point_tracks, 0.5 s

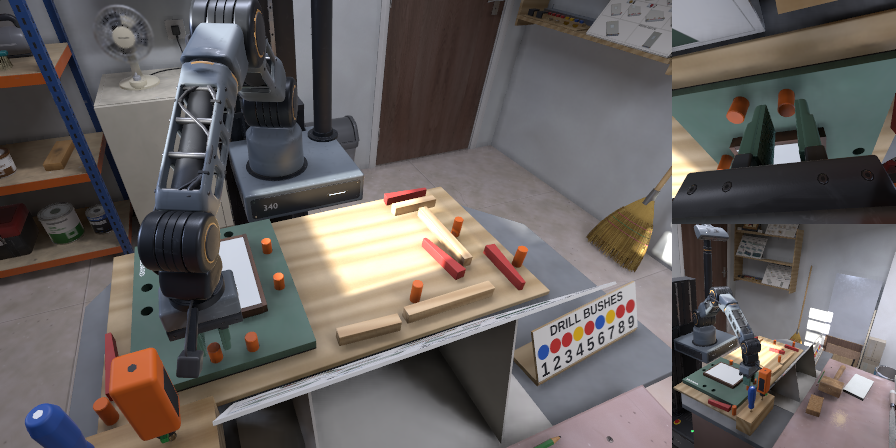R -180 166 564, -1 78 63, -94 21 -28, 24. Base. Camera 1420, 1 -78 -63
0: (193.6, 280.9, 0.488)
1: (226.9, 332.9, 0.570)
2: (196.1, 341.7, 0.558)
base: (0.000, 0.000, 0.000)

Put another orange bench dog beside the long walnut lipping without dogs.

0: (267.7, 245.1, 0.499)
1: (292.0, 300.5, 0.581)
2: (259.1, 309.6, 0.568)
